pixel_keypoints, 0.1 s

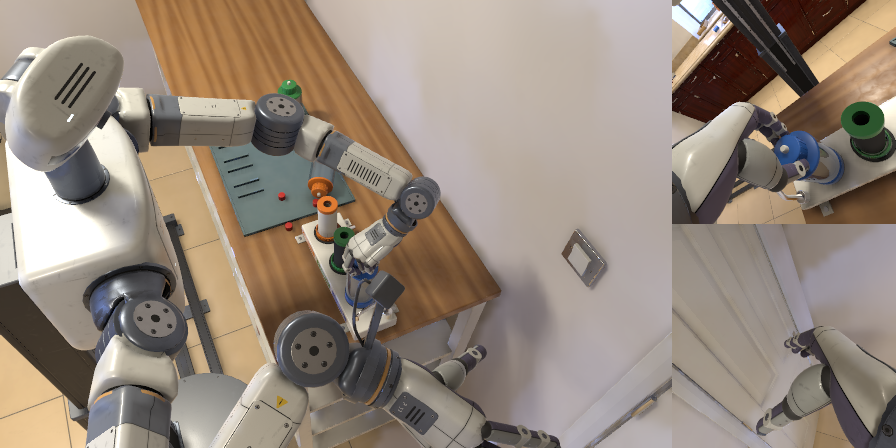R 183 183 616, 81 2 59, 43 66 -62, 96, tips 15 -12 123, 21 106 124, 4 106 125, -13 107 122, -28 104 102. L 62 87 1280, -1 60 80, 92 -32 24, 30, tips 29 -24 124, 22 -72 126, 4 -67 124, -10 -43 56, -22 -42 51. Base. Camera 1269, 1 -59 -81

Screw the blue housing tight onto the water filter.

R587781500638688500704826500 L529507501533551500519558504t482470489i500519495m502509496r500500500l501500500 B500500500
